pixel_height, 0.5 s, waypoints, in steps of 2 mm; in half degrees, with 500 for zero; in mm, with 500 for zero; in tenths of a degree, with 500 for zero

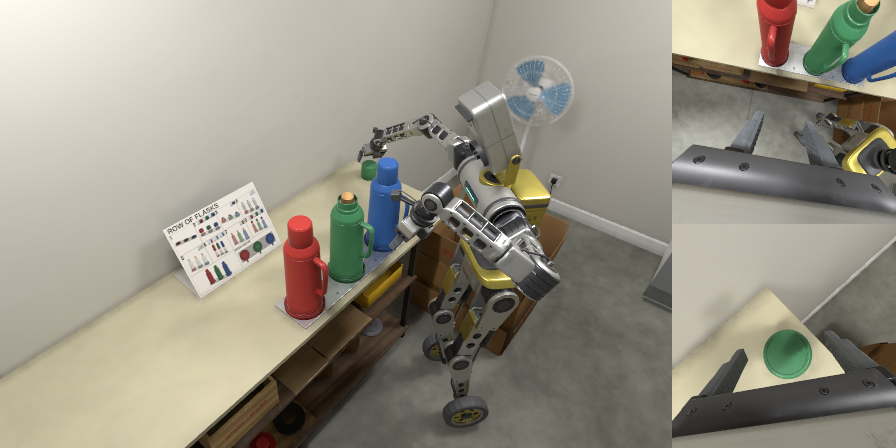R 174 1212 1979, -17 84 52, 95 0 31, 108. L 180 826 918, -30 91 29, 69 -1 72, 55. Base. Camera 2106, 0 64 77, 100 0 0

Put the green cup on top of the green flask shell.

R368166417499500499500 L400239640 B500500500
